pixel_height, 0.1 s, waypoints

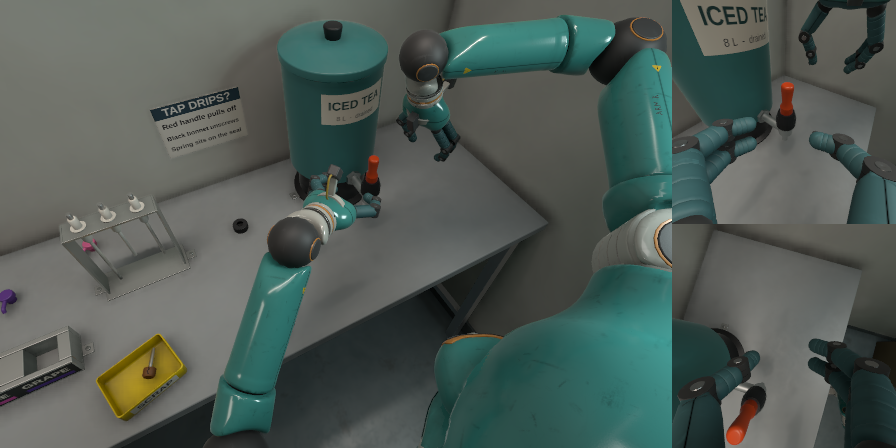R 194 506 615, 25 93 27, 74 0 -67, 53, tips 0 -36 146, 12 35 146, -12 34 146. L 39 529 504, 39 41 82, 90 3 -44, 54, tips 0 34 134, 12 -37 139, -12 -37 139. Base. Camera 756, 1 78 62, 100 -1 0

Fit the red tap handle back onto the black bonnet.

R426143251500500500499t500500500i500501500m500501500 L331219229495501501515t500509510i500493507m500493507 B500500500
